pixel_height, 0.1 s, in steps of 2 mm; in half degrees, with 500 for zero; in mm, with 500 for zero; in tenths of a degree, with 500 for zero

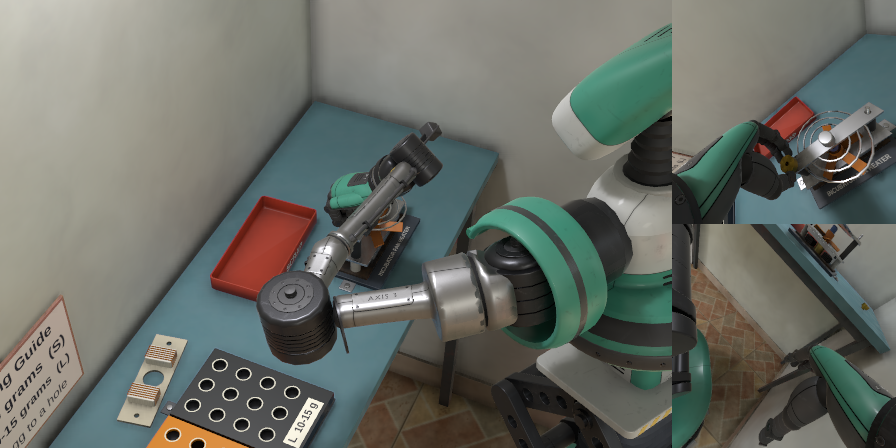R 466 1430 1320, 0 100 1, -99 0 17, 96, tips 15 -12 123, 21 106 124, 4 106 125, -12 107 122, -28 104 102. L 34 1204 1228, 1 100 0, 89 0 -46, 18, tips 15 -30 124, 24 -64 125, 6 -62 124, -10 -42 56, -22 -41 51. Base. Camera 2123, 0 70 71, 100 0 0

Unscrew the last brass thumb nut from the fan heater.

R585276347t500500500m500500500r500500500l500500500 L355224459500482501499t499500500i500499500m500499500r501500500l500501501 B500500500
